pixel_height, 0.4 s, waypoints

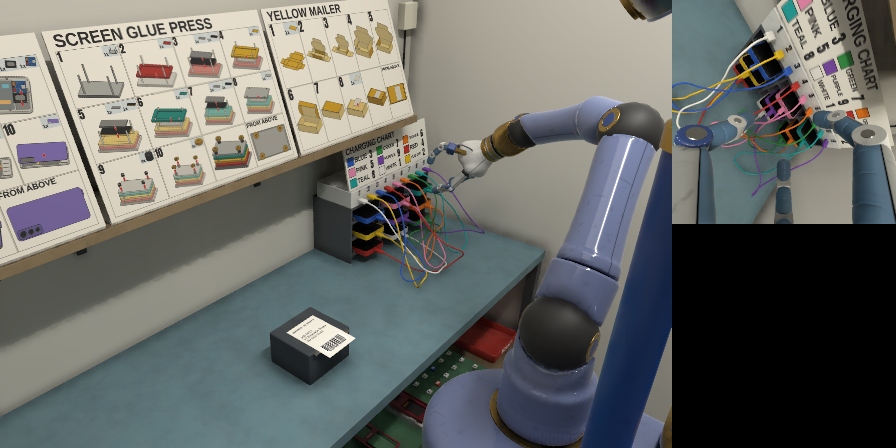R 262 514 1288, -59 63 51, 32 -39 86, 74, tips 0 -45 147, 39 22 147, -39 22 147. Base. Camera 759, 0 45 89, 100 0 0

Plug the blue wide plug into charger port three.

R428177236500500500468t500518500i486492500m515492500 B500500500
